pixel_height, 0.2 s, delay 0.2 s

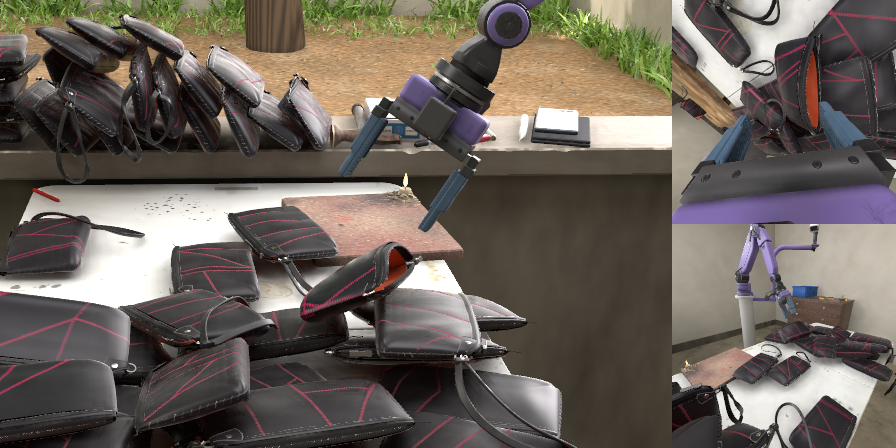R 69 366 1132, -52 85 -9, 83 47 -31, 94. Camera 551, 1 34 94, 100 -3 0

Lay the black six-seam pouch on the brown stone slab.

R369219156503500499500
